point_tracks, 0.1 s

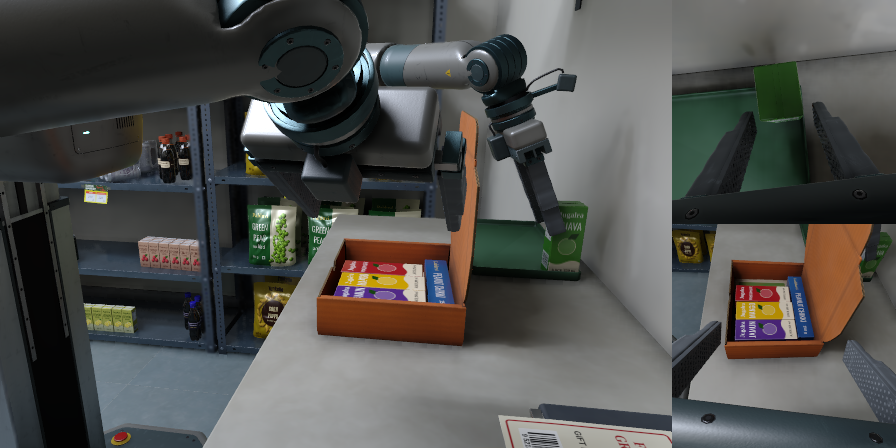R 42 -15 467, 27 34 90, 94 10 -32, 128. L 338 -6 778, 40 89 21, -11 28 -95, 60. Base. Camera 1166, 0 -96 -28
0: (348.4, 146.7, 0.359)
1: (307.0, 201.2, 0.491)
2: (457.9, 214.7, 0.444)
10: (523.3, 149.7, 0.753)
11: (555.3, 226.3, 0.741)
12: (540.2, 212.6, 0.816)
base: (0.000, 0.000, 0.000)

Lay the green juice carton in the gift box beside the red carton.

0: (348.6, 146.8, 0.359)
1: (307.1, 201.3, 0.490)
2: (458.0, 214.8, 0.444)
10: (523.6, 149.9, 0.752)
11: (553.0, 224.2, 0.752)
12: (542.7, 214.8, 0.804)
